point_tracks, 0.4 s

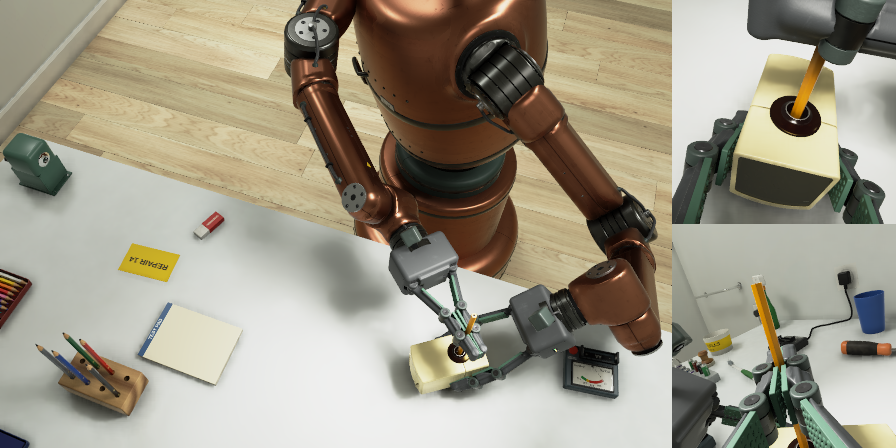R 201 178 896, 42 77 -49, -91 36 -21, 0. L 196 223 998, -80 47 36, -24 -81 53, 65. Camera 993, -2 -55 -84
0: (431.6, 278.4, 0.954)
1: (478.2, 341.9, 0.898)
2: (466.4, 347.5, 0.894)
10: (522.2, 329.2, 0.955)
11: (446.2, 335.9, 1.020)
12: (464.2, 384.2, 0.975)

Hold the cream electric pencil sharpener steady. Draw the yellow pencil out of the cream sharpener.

0: (431.6, 271.3, 0.944)
1: (479.0, 334.6, 0.886)
2: (467.0, 340.2, 0.882)
10: (516.6, 333.6, 0.968)
11: (444.7, 343.4, 1.036)
12: (460.3, 385.6, 0.996)
